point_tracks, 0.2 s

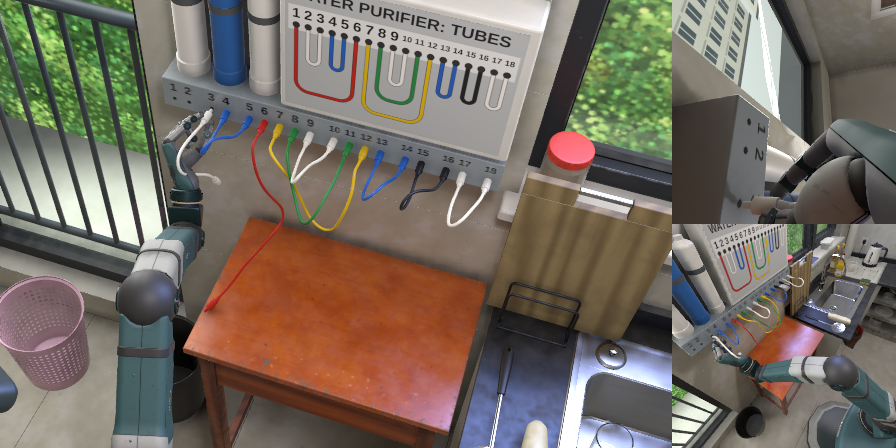R -266 -205 1724, 59 -80 12, -70 -58 -42, 4, tips 14 33 124, 16 57 125, 7 45 62. Base. Camera 1649, 4 -63 -78
0: (164.8, 167.9, 1.710)
1: (206.2, 124.0, 1.729)
2: (197.2, 116.6, 1.719)
3: (0.014, 0.033, 0.124)
4: (0.016, 0.057, 0.125)
5: (0.007, 0.045, 0.062)
base: (0.000, 0.000, 0.000)

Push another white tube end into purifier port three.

0: (165.7, 167.0, 1.713)
1: (206.1, 122.4, 1.731)
2: (198.5, 116.2, 1.723)
3: (0.016, 0.045, 0.121)
4: (0.017, 0.047, 0.122)
